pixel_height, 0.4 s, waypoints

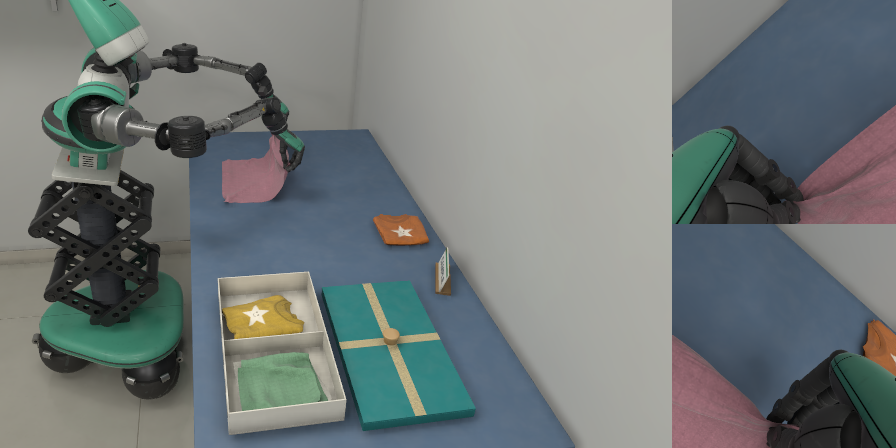R -101 867 1769, -17 98 -3, 96 18 22, 0, tips 15 43 124, 22 54 126, 4 47 125, -13 47 121, -28 49 109. L -168 870 2058, -18 98 -4, -96 -18 -21, 0, tips 14 -43 124, 22 -53 127, 3 -49 126, -13 -47 122, -27 -49 109. Base. Camera 990, 4 52 85, 100 -7 0

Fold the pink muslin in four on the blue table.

R304175081503500485500t506540475i497475488m502488493l500500500 L289140077503499485500t506459475i496528487m503514492l500499500 B500500500
